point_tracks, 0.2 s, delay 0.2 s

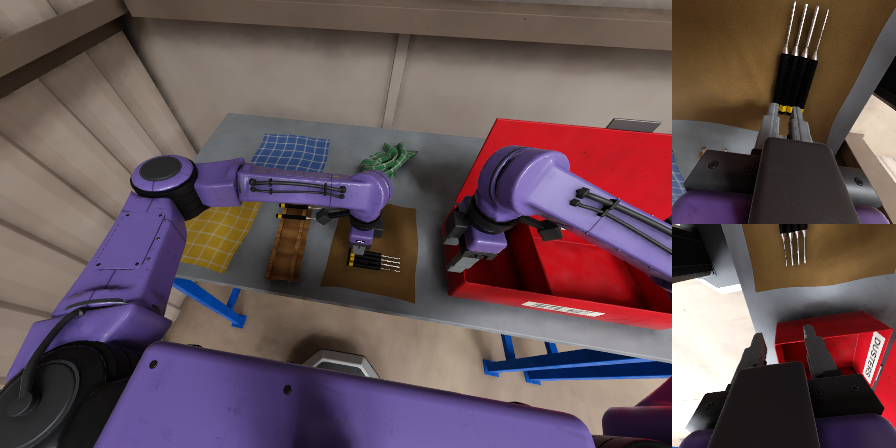R 237 59 481, 0 56 83, 13 -82 55, 50. L 59 57 617, 0 56 83, -18 82 -55, 17. Base. Head 9 56. Camera 603, 0 -56 -83
0: (483.8, 217.9, 0.381)
1: (455.2, 268.4, 0.461)
2: (450.5, 237.2, 0.500)
10: (362.4, 218.6, 0.517)
11: (357.1, 251.4, 0.607)
12: (358.9, 239.1, 0.627)
base: (0.000, 0.000, 0.000)
head: (0.151, 0.978)

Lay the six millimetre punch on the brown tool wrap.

0: (483.5, 217.9, 0.381)
1: (454.9, 268.2, 0.461)
2: (450.2, 237.3, 0.500)
10: (333.4, 201.3, 0.530)
11: (332.1, 237.9, 0.617)
12: (335.0, 222.8, 0.643)
base: (0.000, 0.000, -0.001)
head: (0.151, 0.976)
